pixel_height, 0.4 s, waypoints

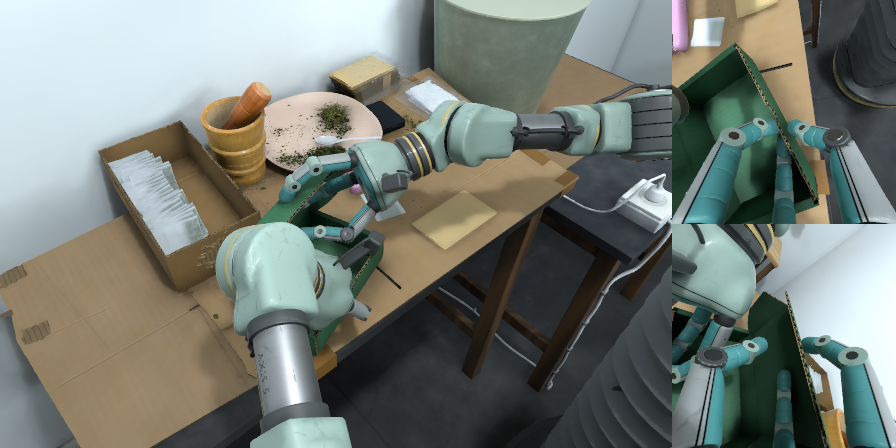R -57 463 466, -91 26 -33, -41 -42 81, 44, tips 0 -30 147, 26 15 147, -26 15 147. L -3 577 405, 29 86 43, 84 -2 -54, 11, tips 0 13 147, 12 -7 146, -12 -7 147. Base. Camera 619, -1 72 69, 100 2 0

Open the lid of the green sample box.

R297212151501500500486t500501500i486491494m498510501 L341301040500500500497t500500500i498503498m501502500 B500500500
